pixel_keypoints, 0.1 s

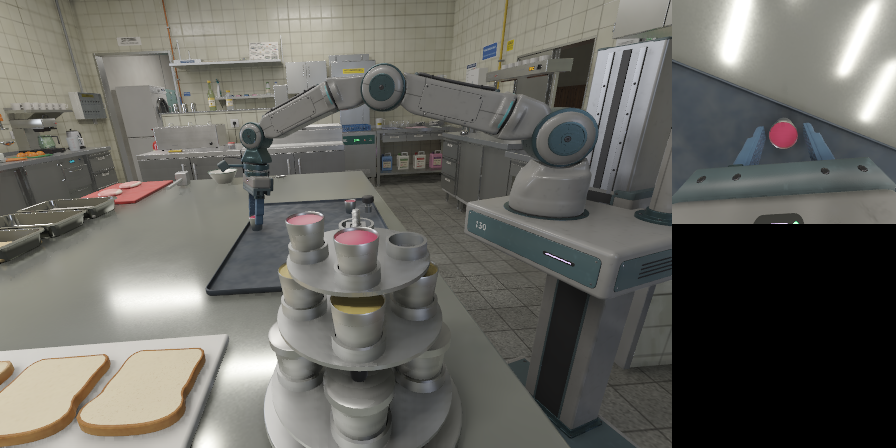R -228 -18 924, -8 96 27, -49 -27 83, 53. Camera 1170, -5 -94 -33

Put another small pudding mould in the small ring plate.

R420426500421491519418487483
